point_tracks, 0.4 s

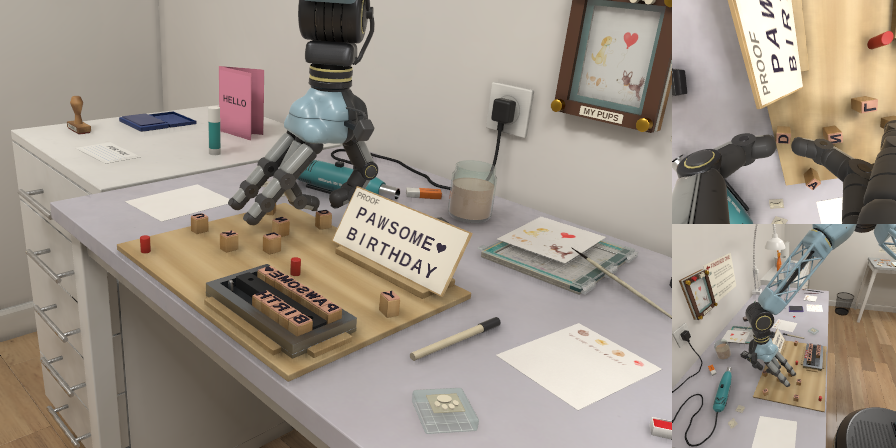R -17 -27 1000, -5 92 38, -88 14 -45, 18, tips 0 -22 158, 30 125 157, 0 19 160, -30 124 157. Base. Camera 399, 5 -92 -38
0: (327.3, 125.3, 0.954)
1: (334.5, 203.3, 1.008)
2: (311.8, 206.4, 0.991)
3: (0.000, -0.022, 0.158)
4: (0.030, 0.125, 0.157)
5: (0.000, 0.019, 0.160)
6: (-0.030, 0.124, 0.157)
base: (0.000, 0.000, 0.000)

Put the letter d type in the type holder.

0: (327.0, 131.3, 0.958)
1: (334.3, 208.6, 1.012)
2: (311.6, 211.9, 0.995)
6: (-0.030, 0.124, 0.158)
